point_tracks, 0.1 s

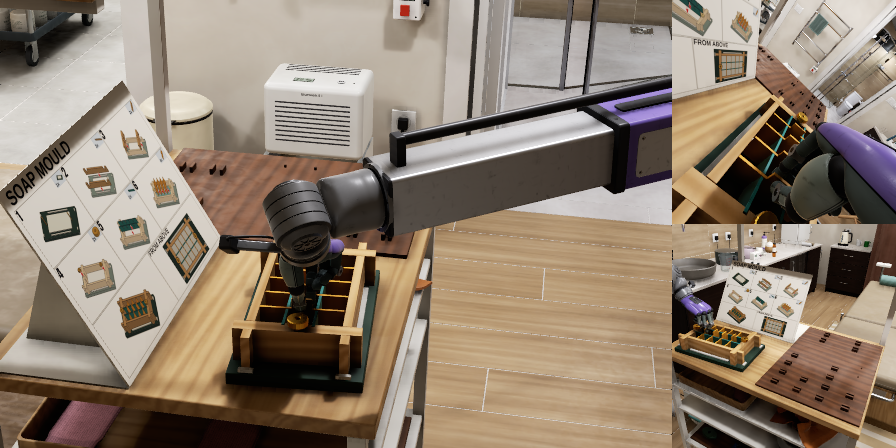R -46 103 1496, 2 85 52, 9 -52 85, 0, tips 16 43 121, 22 58 122, 4 58 122, -8 31 78, -18 32 70. Base. Camera 851, 1 -89 -45
0: (297.4, 223.5, 1.434)
1: (299.7, 304.6, 1.488)
2: (301.5, 295.9, 1.505)
3: (0.016, 0.043, 0.121)
4: (0.022, 0.058, 0.122)
5: (0.004, 0.058, 0.122)
6: (-0.008, 0.031, 0.078)
7: (-0.018, 0.032, 0.070)
base: (0.000, 0.000, 0.000)

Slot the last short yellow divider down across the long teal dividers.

0: (297.7, 226.0, 1.435)
1: (300.0, 306.9, 1.489)
2: (301.8, 298.2, 1.506)
3: (0.016, 0.045, 0.119)
4: (0.022, 0.056, 0.121)
5: (0.004, 0.057, 0.122)
6: (-0.009, 0.031, 0.078)
7: (-0.018, 0.032, 0.071)
